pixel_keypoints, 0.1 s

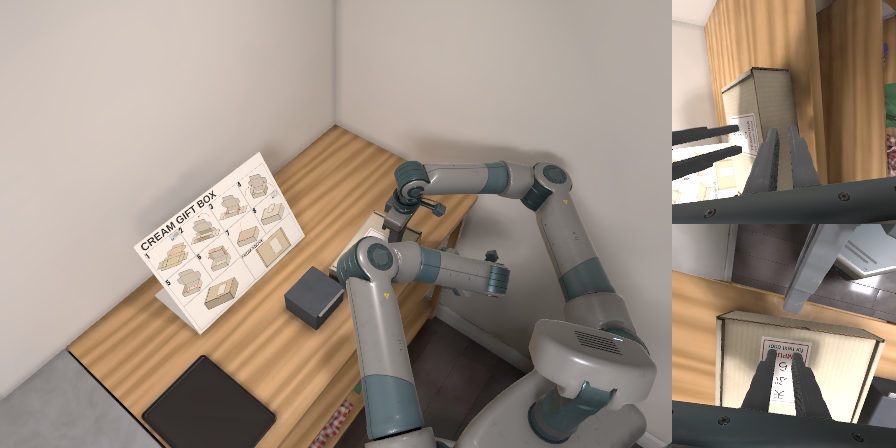R 159 53 1341, -6 60 80, -54 65 -53, 22. L 227 115 1343, -52 -5 85, 54 76 37, 14. Base. Camera 1182, 0 -63 -77

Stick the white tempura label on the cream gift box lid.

R567476500566503507552532490 L610563485586574491572545484 B500500500
